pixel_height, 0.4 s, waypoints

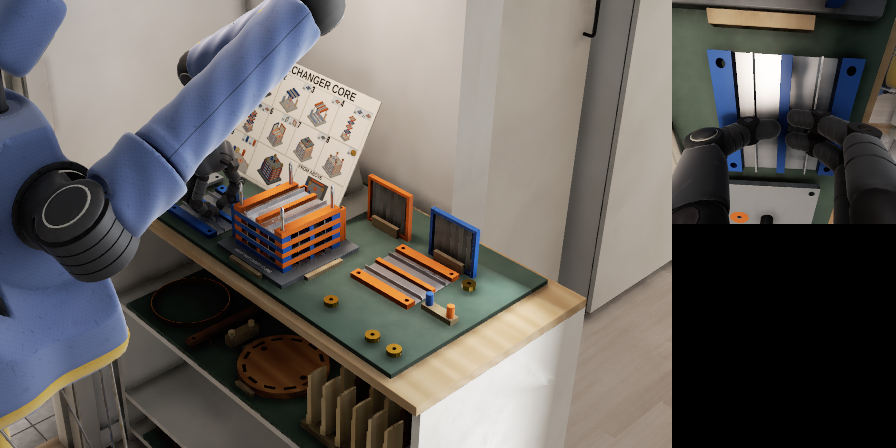R -271 1226 2064, 0 100 0, -75 0 -67, 6, tips 0 -16 158, 15 13 160, -15 13 160. Camera 1247, 0 52 85, 100 0 0

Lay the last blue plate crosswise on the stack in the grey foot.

R215208024500499500494t500504498i500497498m500498499
